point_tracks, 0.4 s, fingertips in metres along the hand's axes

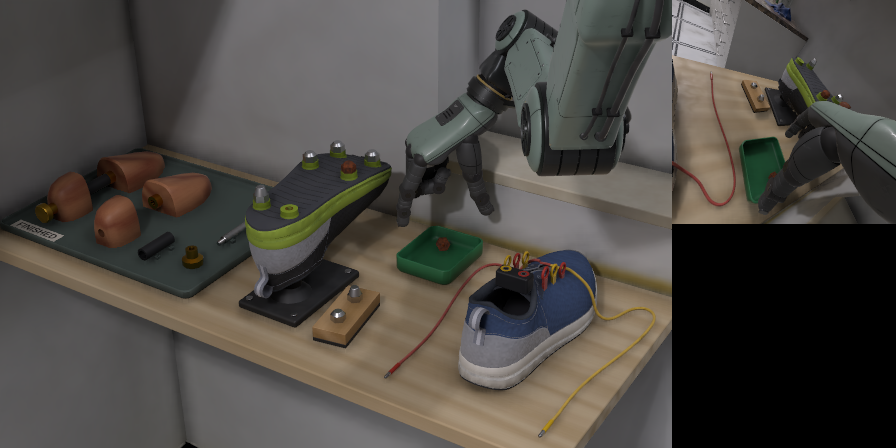R 151 -20 1591, 4 88 48, -98 13 -15, 72, tips 20 -8 148, 20 115 150, 8 53 89, -13 49 79. Camera 1647, -4 -87 -49
0: (442.2, 131.9, 1.533)
1: (472.8, 205.1, 1.598)
2: (410.1, 213.3, 1.584)
3 thumb: (0.020, -0.008, 0.148)
4 index: (0.020, 0.115, 0.150)
5 middle: (0.008, 0.053, 0.089)
6 ring: (-0.013, 0.049, 0.079)

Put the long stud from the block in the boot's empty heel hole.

0: (438.7, 114.0, 1.512)
1: (464.9, 194.2, 1.563)
2: (411.8, 191.9, 1.576)
3 thumb: (0.020, 0.003, 0.149)
4 index: (0.020, 0.098, 0.144)
